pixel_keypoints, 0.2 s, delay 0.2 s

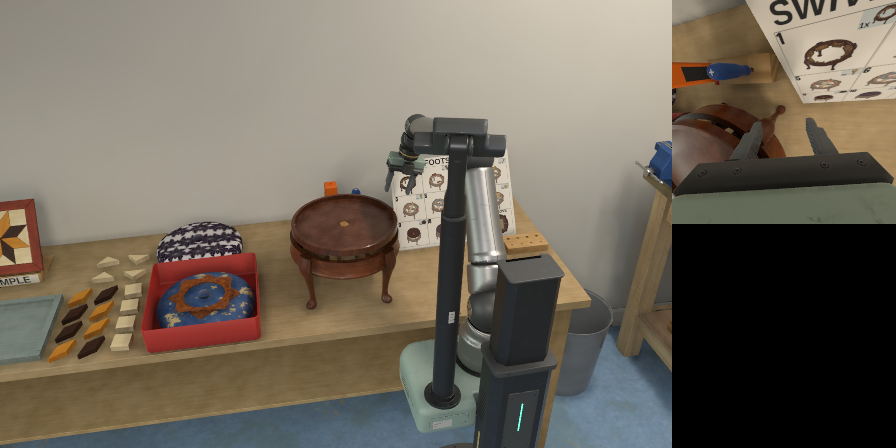R 200 -114 2026, -22 83 52, 97 12 21, 60. Base. Camera 1224, -5 -84 -53

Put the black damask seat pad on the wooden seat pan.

R555392521543443523566439519 B500500500
